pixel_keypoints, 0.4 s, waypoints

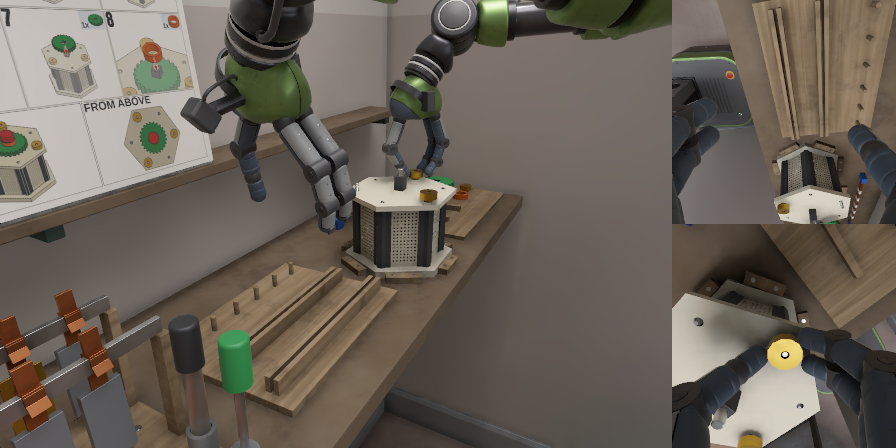R 137 -97 815, 6 92 38, 92 -20 35, 23, tips 0 -21 145, 12 19 146, -12 20 146. L -44 -25 473, 17 85 50, -72 -23 65, 99, tips 0 59 146, 12 -58 147, -12 -57 147. Base. Camera 351, -3 -93 -36

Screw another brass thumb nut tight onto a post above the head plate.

R581310494578421478577409514t500499500i500503500m500502500 L426284500418445503499482497t500500500i500500500m500500500 B500500500
